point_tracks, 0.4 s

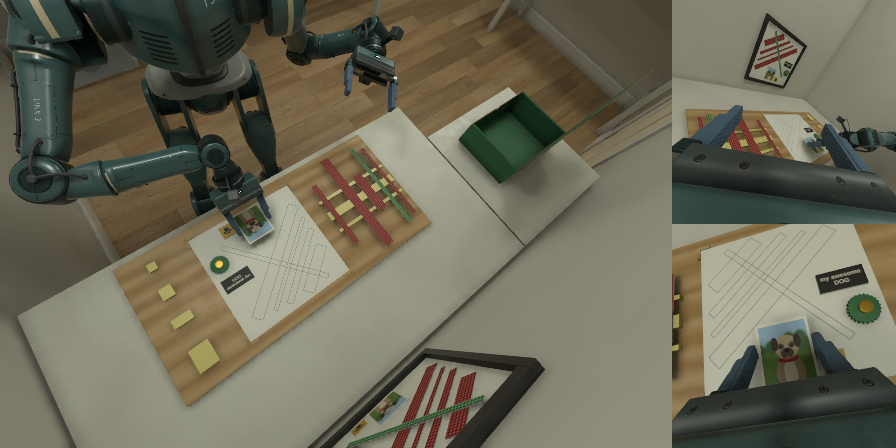R -217 -4 784, 24 74 63, -79 52 -32, 75. L 84 -309 735, -8 95 -29, -92 -18 -35, 110. Base. Camera 802, 15 -35 -93
0: (231.4, 183.7, 0.708)
1: (267.8, 212.0, 0.799)
2: (235.9, 231.0, 0.769)
10: (371.4, 58.5, 0.770)
11: (345.4, 88.0, 0.712)
12: (391.8, 105.6, 0.758)
base: (0.000, 0.000, 0.000)

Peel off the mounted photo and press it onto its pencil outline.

0: (232.9, 186.0, 0.722)
1: (268.1, 213.9, 0.812)
2: (237.5, 232.1, 0.783)
